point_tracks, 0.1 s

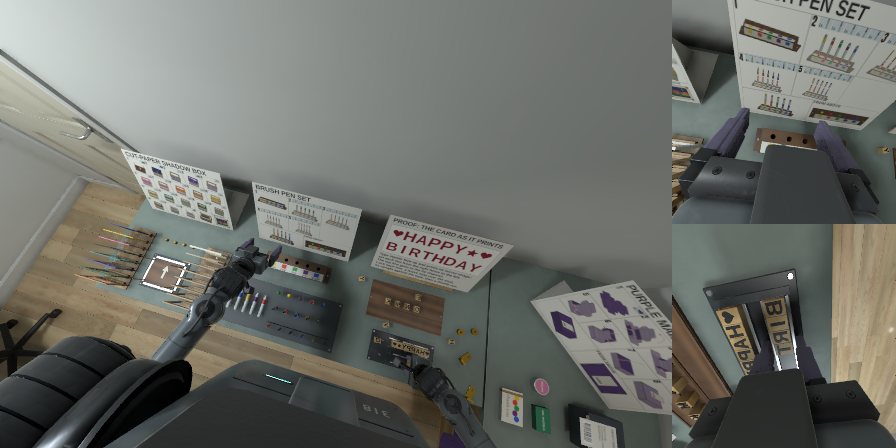R 281 533 850, 0 32 95, -26 92 -30, 33. L -250 79 792, 18 -38 91, 96 25 -8, 94. Base. Camera 1006, 0 -31 -95
0: (420.6, 373.6, 0.737)
1: (410.2, 355.7, 0.858)
2: (407.9, 371.2, 0.842)
10: (246.1, 264.0, 0.683)
11: (279.5, 249.6, 0.787)
12: (249.2, 241.3, 0.797)
base: (0.000, 0.000, 0.000)

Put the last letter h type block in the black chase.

0: (422.3, 375.2, 0.721)
1: (411.5, 356.8, 0.843)
2: (409.2, 372.6, 0.827)
